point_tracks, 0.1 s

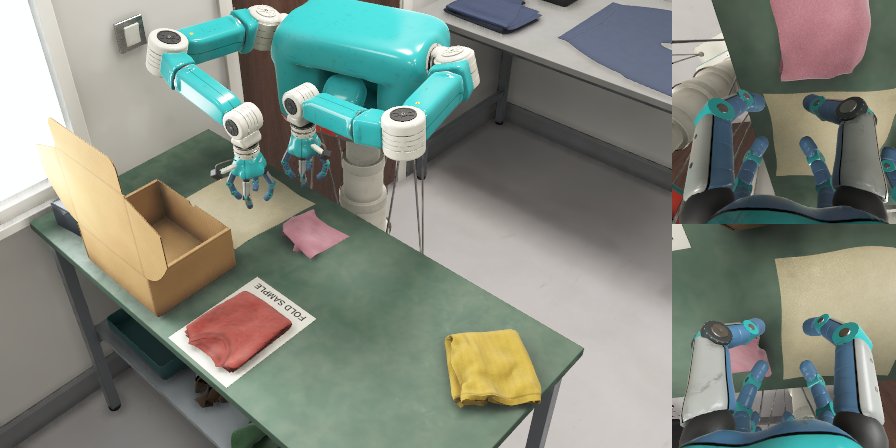R -203 -70 1849, 3 76 65, 11 -65 76, 53, tips 0 -33 123, 33 0 123, 0 33 123, -33 0 123. L -75 -124 1905, 2 76 64, -11 64 -76, 53, tips 0 33 123, 33 0 123, 0 -33 123, -33 0 123. Base. Camera 1257, -3 -76 -64
0: (246.4, 154.0, 1.771)
1: (248.5, 203.9, 1.821)
2: (254.3, 185.3, 1.876)
3: (0.000, -0.033, 0.123)
4: (0.033, 0.000, 0.123)
5: (0.000, 0.033, 0.123)
6: (-0.033, 0.000, 0.123)
10: (302.7, 133.4, 1.827)
11: (302.9, 182.4, 1.877)
12: (307.1, 165.2, 1.932)
13: (0.000, 0.033, 0.123)
14: (0.033, 0.000, 0.123)
15: (0.000, -0.033, 0.123)
16: (-0.033, 0.000, 0.123)
base: (0.000, 0.000, 0.000)

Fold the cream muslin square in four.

0: (246.4, 154.1, 1.771)
1: (248.6, 203.9, 1.821)
2: (254.3, 185.4, 1.876)
5: (0.000, 0.034, 0.123)
10: (302.3, 133.4, 1.828)
11: (302.6, 182.3, 1.877)
12: (306.8, 165.1, 1.933)
13: (0.000, 0.034, 0.123)
base: (0.001, 0.005, -0.109)
